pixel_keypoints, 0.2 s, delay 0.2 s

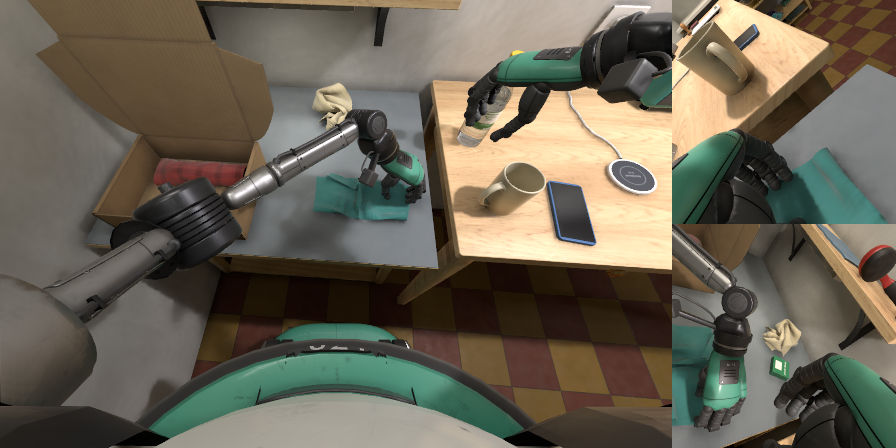R 247 -162 421, -4 41 91, -67 -69 28, 30, tips 15 24 124, 21 69 125, 4 70 125, -12 70 122, -28 72 110. L 153 -66 626, -1 45 89, -99 -14 6, 35, tips 15 -22 124, 21 -72 125, 4 -72 125, -12 -73 122, -27 -74 109. Base. Head 0 55. Camera 543, 0 -46 -89

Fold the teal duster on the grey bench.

R704241501659365503636340499t500500500i500500500m500500501r500500500l499499500 L572411506550457504568461505t500493500i500506500m500502500r500510500l500509500 B500500500
